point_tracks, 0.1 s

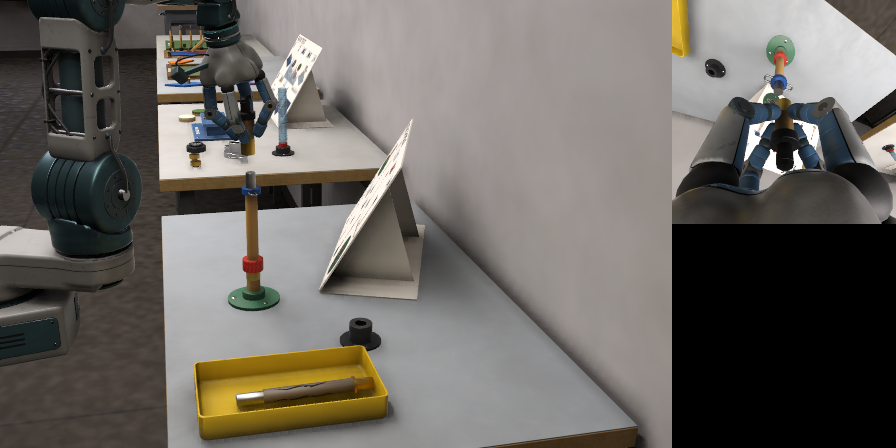R -161 -168 1348, 17 86 48, 10 -50 86, 20, tips 0 -19 157, 19 0 158, 0 20 157, -20 0 157. Base. Camera 642, 1 -94 -35
0: (229.0, 63.9, 1.291)
1: (242.6, 133.1, 1.331)
2: (247.1, 124.4, 1.365)
3: (0.000, -0.019, 0.157)
4: (0.019, 0.000, 0.158)
5: (0.000, 0.020, 0.157)
6: (-0.020, 0.000, 0.157)
base: (0.000, 0.000, 0.000)

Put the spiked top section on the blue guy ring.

0: (230.7, 73.1, 1.288)
1: (245.5, 140.5, 1.333)
2: (248.6, 134.9, 1.355)
3: (0.000, -0.009, 0.152)
4: (0.003, 0.000, 0.150)
5: (0.000, 0.004, 0.149)
6: (-0.006, 0.000, 0.150)
